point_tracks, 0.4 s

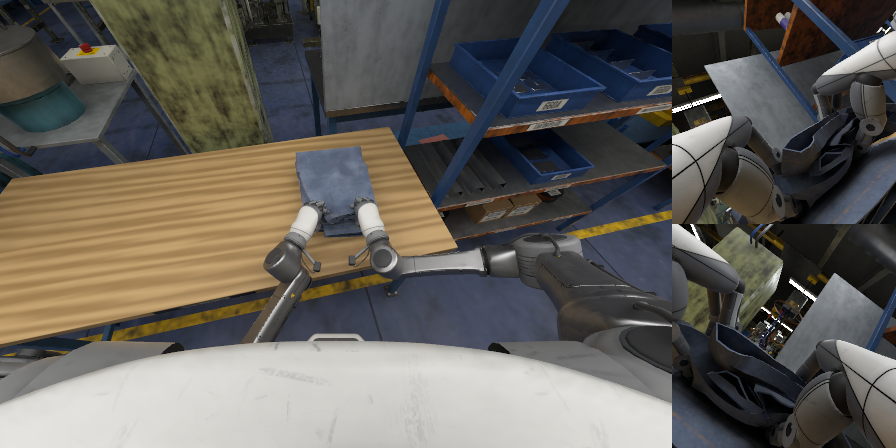R 63 -53 754, -20 -28 94, -16 -94 -31, 10, tips 15 28 135, 26 54 136, 7 55 137, -11 52 131. L -39 -39 744, 31 -25 92, -25 91 33, 8, tips 15 -31 136, 26 -55 136, 8 -56 137, -11 -53 132. Base. Head 0 57. Camera 694, 0 -54 -84
0: (365.2, 216.1, 0.641)
1: (354.3, 211.5, 0.759)
2: (353.1, 202.9, 0.749)
3: (0.015, 0.028, 0.135)
4: (0.026, 0.054, 0.136)
5: (0.007, 0.055, 0.137)
6: (-0.011, 0.052, 0.131)
10: (308.2, 220.0, 0.634)
11: (322.3, 215.3, 0.748)
12: (324.3, 207.4, 0.739)
13: (0.015, -0.031, 0.136)
14: (0.026, -0.055, 0.136)
15: (0.008, -0.056, 0.137)
16: (-0.011, -0.053, 0.132)
base: (0.000, 0.000, 0.000)
head: (-0.001, 1.000)

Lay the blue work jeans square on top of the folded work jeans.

0: (365.2, 216.1, 0.641)
1: (354.1, 210.1, 0.757)
2: (353.3, 204.4, 0.751)
3: (0.017, 0.048, 0.130)
4: (0.023, 0.047, 0.133)
5: (0.006, 0.048, 0.134)
6: (-0.011, 0.051, 0.131)
10: (308.1, 220.3, 0.633)
11: (321.3, 219.2, 0.753)
12: (325.1, 204.3, 0.735)
13: (0.013, -0.020, 0.134)
14: (0.026, -0.080, 0.136)
15: (0.007, -0.077, 0.136)
16: (-0.011, -0.081, 0.132)
head: (-0.001, 0.998)
